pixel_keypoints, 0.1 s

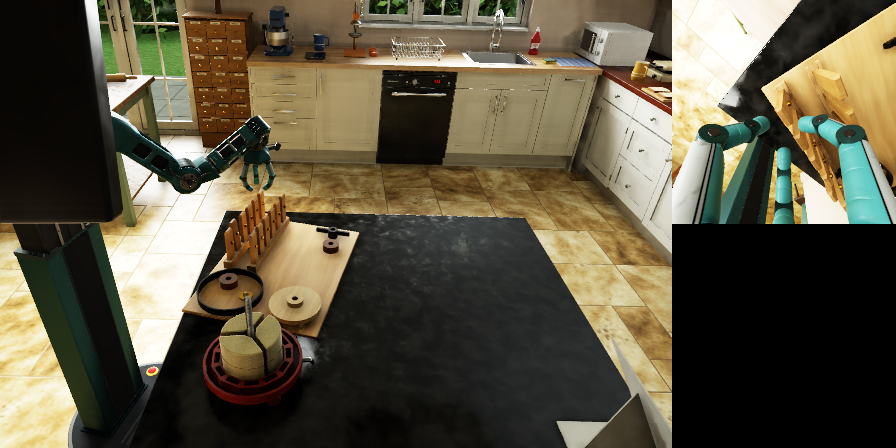R -273 -136 1695, -5 85 53, 24 52 -82, 41, tips 0 -29 152, 24 14 153, -25 14 152. Base. Camera 952, 2 -85 -53

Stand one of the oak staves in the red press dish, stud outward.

R419393506420433508423447503t500500500i500500499m500500500 B500500500
